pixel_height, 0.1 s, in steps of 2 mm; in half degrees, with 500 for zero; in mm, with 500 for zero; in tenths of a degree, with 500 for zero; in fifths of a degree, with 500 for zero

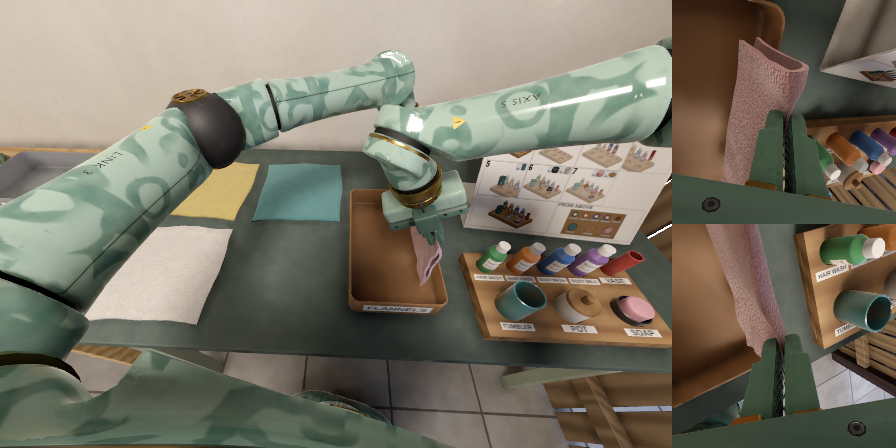R 175 348 247, 47 88 -3, 88 -47 -5, 4. L 184 349 422, 47 88 -2, 88 -47 -4, 4. Base. Head 14 52. Camera 1355, 0 78 62, 100 0 0

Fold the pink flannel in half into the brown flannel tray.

R433242493500500500498 L418179493500500500498 B500500500
